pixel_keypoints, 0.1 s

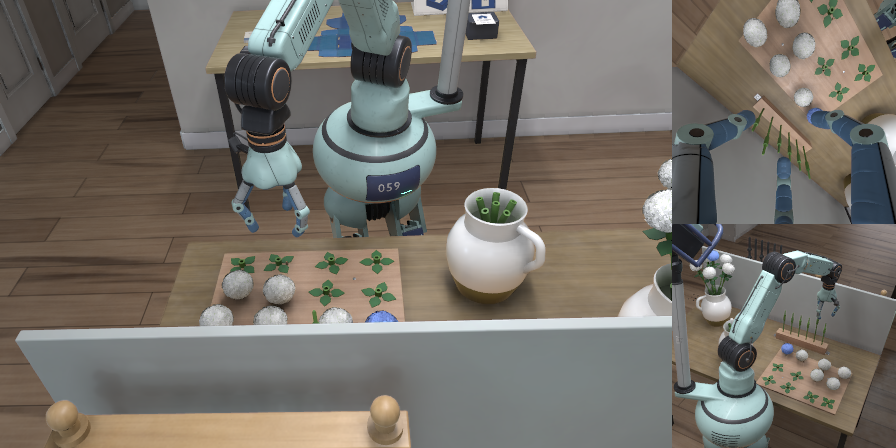R -97 -9 959, 6 78 63, 96 -22 19, 71, tips 0 -45 147, 37 21 146, -37 21 146. Base. Camera 930, -6 -78 -63

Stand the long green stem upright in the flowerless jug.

R439417490426514491469498489t500502500i499499500m501499500
